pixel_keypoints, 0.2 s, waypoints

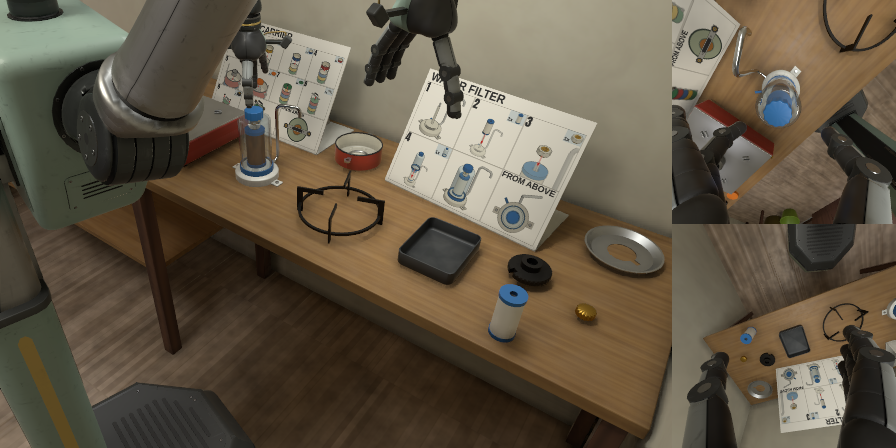R 116 -198 802, -4 80 60, -64 -48 60, 126, tips 0 -75 145, 23 74 147, 0 74 147, -23 74 147. L -198 -312 1286, -3 80 60, 1 61 -80, 87, tips 0 53 145, 23 -103 129, 0 -52 147, -23 -103 129. Base. Camera 1550, 4 -80 -60

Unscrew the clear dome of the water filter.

R589170500616323500544273500 L413229511414317516419293505t500490500i500500500m500509500r500500500 B500500500
